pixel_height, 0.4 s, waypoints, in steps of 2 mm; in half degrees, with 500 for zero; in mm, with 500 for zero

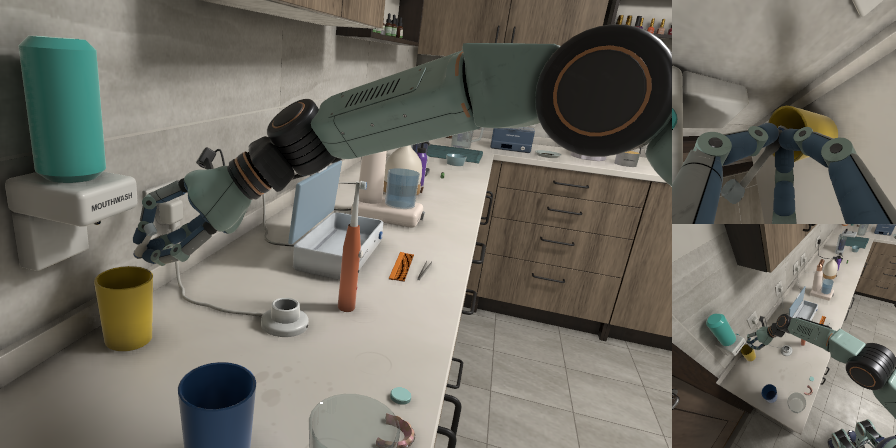R -229 265 613, -78 62 -9, 62 79 6, 5, tips 0 -15 146, 3 2 145, -12 7 147. Camera 1240, 2 33 94, 100 -7 0

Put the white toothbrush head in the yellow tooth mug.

R132257478500500500495t500502499i500500499m502496499
